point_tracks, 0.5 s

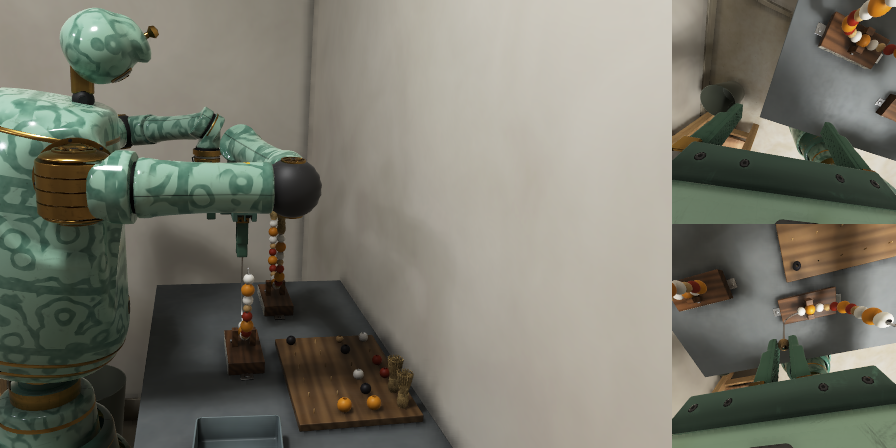R -193 52 1243, -6 97 26, 23 26 -94, 15. L -326 -38 1533, -6 97 25, 36 25 -90, 110. Base. Camera 583, 6 -97 -25
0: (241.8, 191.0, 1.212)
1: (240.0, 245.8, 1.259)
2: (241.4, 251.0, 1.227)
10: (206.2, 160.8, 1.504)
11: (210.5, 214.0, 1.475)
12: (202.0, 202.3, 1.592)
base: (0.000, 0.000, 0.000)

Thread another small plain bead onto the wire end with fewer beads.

0: (241.9, 209.9, 1.222)
1: (240.4, 264.7, 1.262)
2: (241.3, 267.9, 1.244)
